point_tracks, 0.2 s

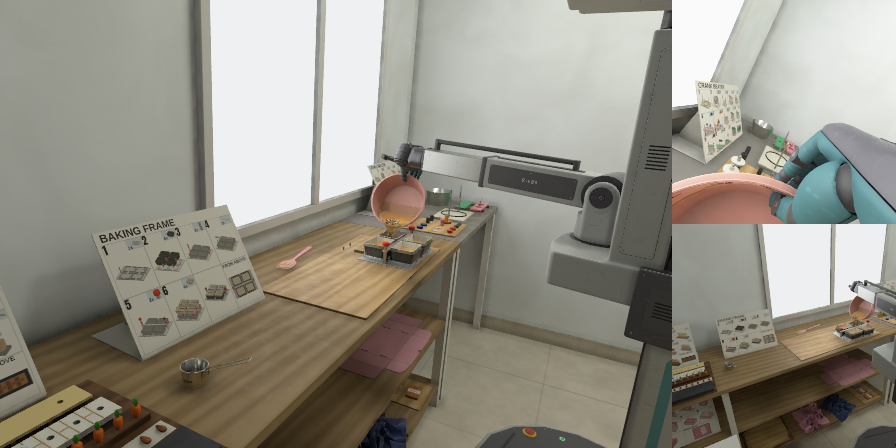R 289 -185 1910, -4 70 71, 50 -60 62, 0, tips 16 45 121, 22 59 121, 4 62 121, -12 59 117, -28 64 108. Base. Camera 570, 4 -97 -25
0: (409.3, 154.9, 1.824)
1: (403.9, 179.6, 1.904)
2: (405.9, 177.0, 1.916)
3: (0.016, 0.045, 0.121)
4: (0.022, 0.059, 0.121)
5: (0.004, 0.062, 0.121)
6: (-0.012, 0.059, 0.117)
7: (-0.028, 0.064, 0.108)
base: (0.000, 0.000, 0.000)

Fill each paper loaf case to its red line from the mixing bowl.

0: (409.0, 154.8, 1.821)
1: (403.7, 179.4, 1.902)
2: (405.7, 176.7, 1.914)
3: (0.020, 0.069, 0.107)
4: (0.021, 0.045, 0.116)
5: (0.004, 0.055, 0.119)
6: (-0.012, 0.057, 0.116)
